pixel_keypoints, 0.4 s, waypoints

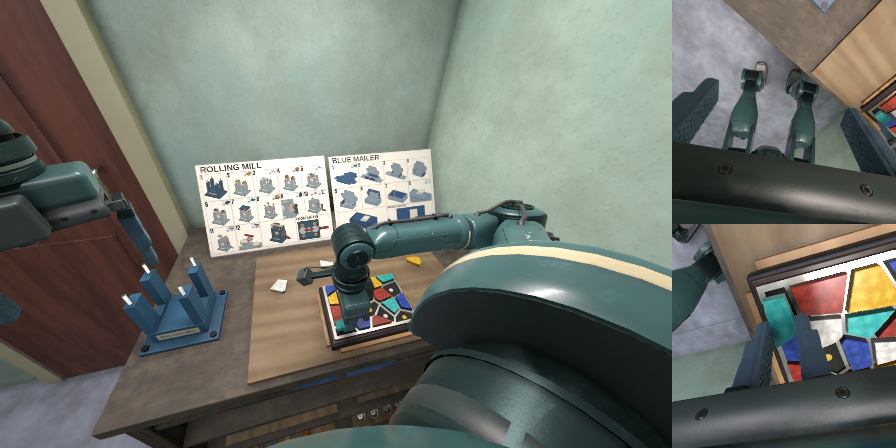R 26 208 490, 0 82 57, -20 -56 81, 22. L -286 63 256, 0 82 57, 75 -38 54, 110. Base. Head -41 35. Camera 534, 0 -82 -57

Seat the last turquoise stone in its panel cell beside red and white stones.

R513588506512648524510636488 L159435501 B499500500
